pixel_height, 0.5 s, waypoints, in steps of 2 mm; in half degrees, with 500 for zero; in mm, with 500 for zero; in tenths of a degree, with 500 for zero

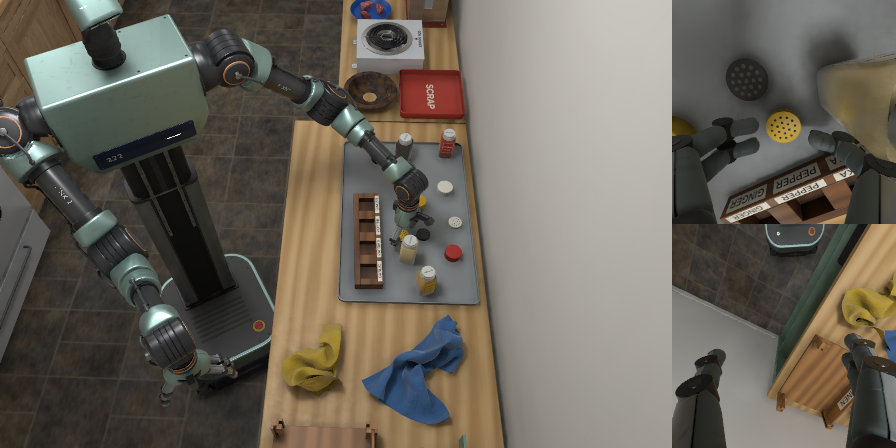R -302 1170 372, 0 100 0, 89 0 47, 126, tips 0 -75 146, 12 74 147, -12 74 147. L 185 1425 910, -1 100 0, -56 -1 -83, 48, tips 0 33 130, 12 -32 131, -12 -32 131. Base. Camera 2309, -1 83 55, 100 1 0

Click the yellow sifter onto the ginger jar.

R198383570 L401235434501501500501t500500500i500500501m500500501
